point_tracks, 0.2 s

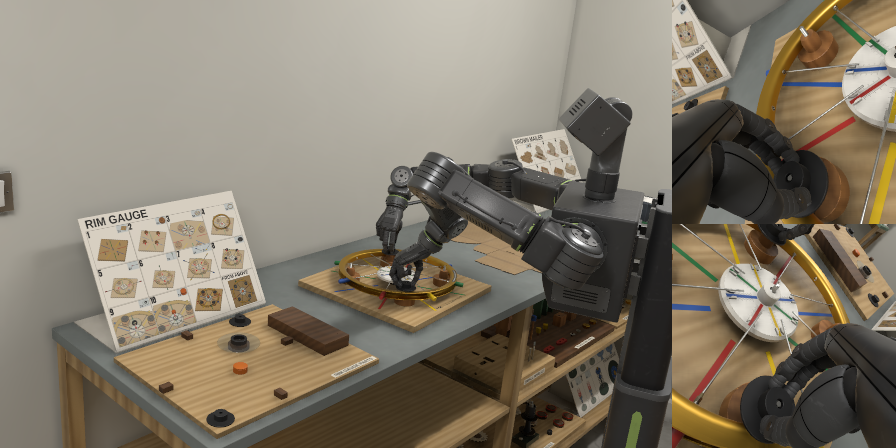R 159 68 2115, -5 93 36, -40 31 -86, 18, tips 10 23 104, 19 53 104, 5 54 104, -8 34 49, -18 33 44. L 180 149 1872, -2 95 31, 99 6 -13, 18, tips 14 -24 104, 20 -54 104, 5 -54 105, -8 -34 49, -18 -34 44. Base. Camera 787, 7 -95 -31
0: (393.8, 207.6, 2.072)
1: (392.6, 244.5, 2.131)
2: (388.2, 249.0, 2.098)
3: (0.010, 0.023, 0.104)
4: (0.019, 0.053, 0.104)
5: (0.005, 0.054, 0.104)
6: (-0.008, 0.034, 0.049)
7: (-0.018, 0.033, 0.044)
10: (407.9, 237.0, 1.835)
11: (413.0, 282.1, 1.869)
12: (398.2, 281.0, 1.874)
13: (0.014, -0.024, 0.104)
14: (0.020, -0.054, 0.104)
15: (0.005, -0.054, 0.105)
16: (-0.008, -0.034, 0.049)
17: (-0.018, -0.034, 0.044)
base: (0.000, 0.000, 0.000)

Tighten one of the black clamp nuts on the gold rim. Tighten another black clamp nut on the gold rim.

0: (392.5, 210.5, 2.076)
1: (392.5, 248.5, 2.128)
2: (387.8, 250.8, 2.111)
3: (0.014, 0.038, 0.100)
4: (0.019, 0.049, 0.103)
5: (0.005, 0.047, 0.102)
6: (-0.008, 0.035, 0.048)
7: (-0.018, 0.034, 0.043)
10: (407.5, 239.9, 1.840)
11: (409.8, 285.3, 1.870)
12: (401.2, 283.9, 1.879)
13: (0.014, -0.038, 0.100)
14: (0.019, -0.049, 0.103)
15: (0.005, -0.046, 0.102)
16: (-0.008, -0.035, 0.048)
17: (-0.018, -0.035, 0.043)
